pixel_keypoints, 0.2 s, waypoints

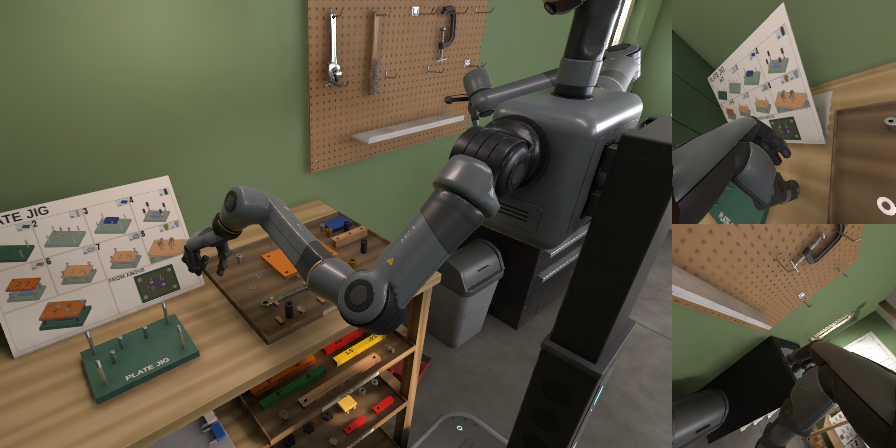R 480 -341 1405, 29 72 64, 28 -70 66, 96, tips 17 -13 122, 29 106 123, 6 107 125, -18 107 121. L -297 106 981, -5 87 50, 98 13 -13, 32, tips 17 -23 123, 26 -71 124, 6 -71 124, -13 -40 67. Base. Camera 687, 1 -87 -49

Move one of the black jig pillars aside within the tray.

R637300500639363500641335500t500500500i500500500m500500500r500500500 L406482570420545567398542565t500500500i500500500m500500500r500500500 B500500500
